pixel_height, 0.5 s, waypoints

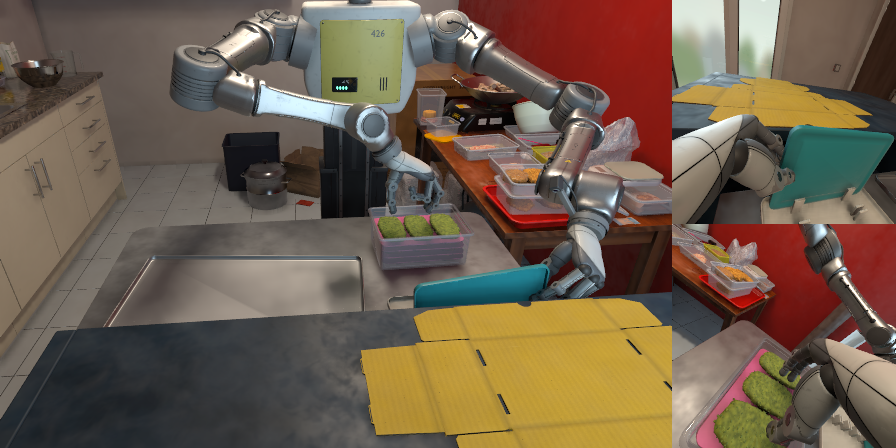R 167 489 963, 0 100 0, 99 0 10, 65, tips 12 10 134, 26 91 135, 7 92 135, -10 44 71. L 338 500 642, -70 70 -15, -16 6 99, 0, tips 17 -44 134, 26 -58 135, 6 -58 135, -11 -44 67. Base. Camera 614, 0 48 87, 100 1 0

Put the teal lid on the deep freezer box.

R410206125500500500501t500500500i500500500m500500500r500500500 L546260187500500500500t503466482i495518490m499516491r500498494
